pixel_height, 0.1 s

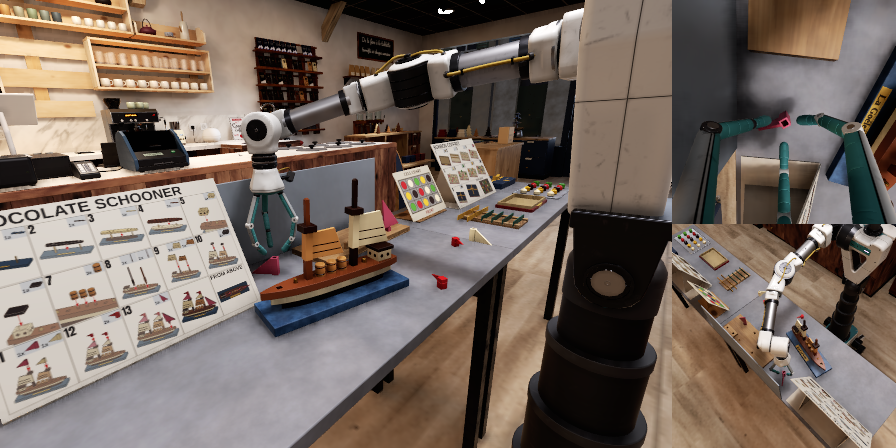R -172 309 809, 0 100 0, 38 0 -93, 44, tips 0 -29 200, 25 14 200, -24 14 199. Base. Camera 386, -1 30 95, 100 3 0

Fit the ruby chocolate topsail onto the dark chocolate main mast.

R272250066500500500494t500503499i496498499m502499500 B500500500
